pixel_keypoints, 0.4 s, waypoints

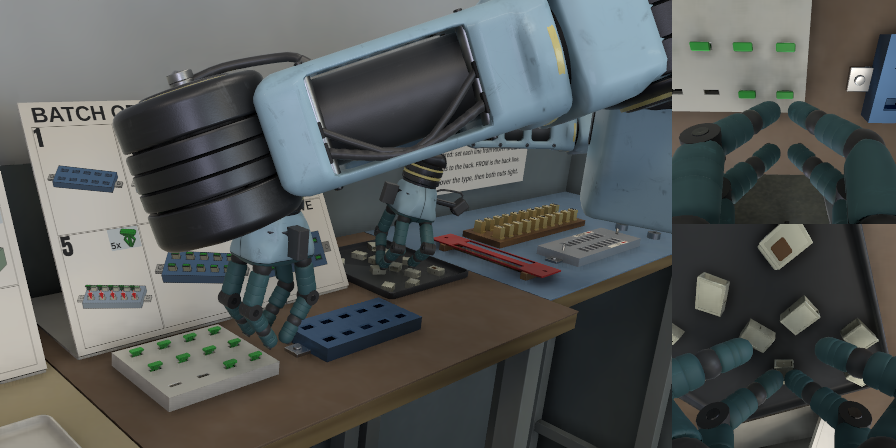R 90 61 1162, -28 93 22, 26 30 -92, 37, tips 19 -26 111, 19 27 111, -19 8 128, -19 -8 128. L -74 112 797, -8 96 27, 72 -13 68, 5, tips 19 10 131, 19 -10 131, -19 -10 131, -19 11 131. Base. Camera 394, 8 -96 -27

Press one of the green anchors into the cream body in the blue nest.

R588439454544528460567556477t500500500i500499499m500495498r500505498 L437493499438648498424655501t500500500i500500500m500500500r500499499 B500500500
